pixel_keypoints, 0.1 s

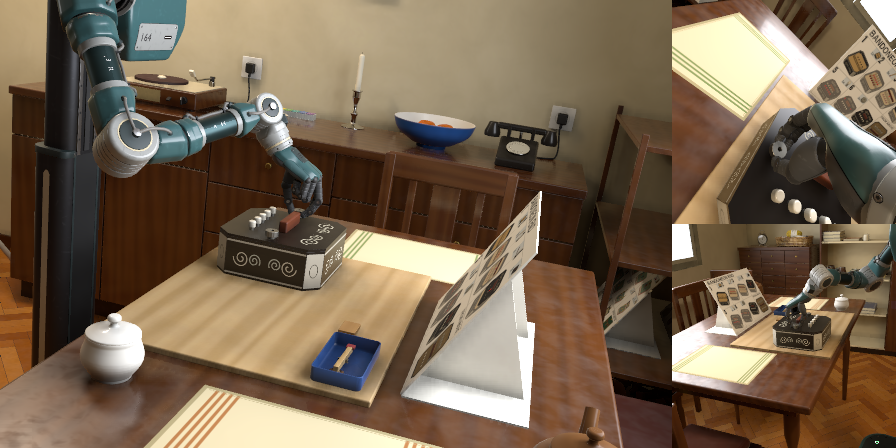R -78 -31 1652, -13 95 28, 97 18 -16, 16, tips 15 29 124, 23 62 125, 6 58 125, -10 42 56, -22 42 51. Base. Camera 1321, 13 -95 -28

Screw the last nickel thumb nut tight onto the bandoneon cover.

R469395500459475502466479498t501503500i500498500m500499500r500500500l501499501 B500500500
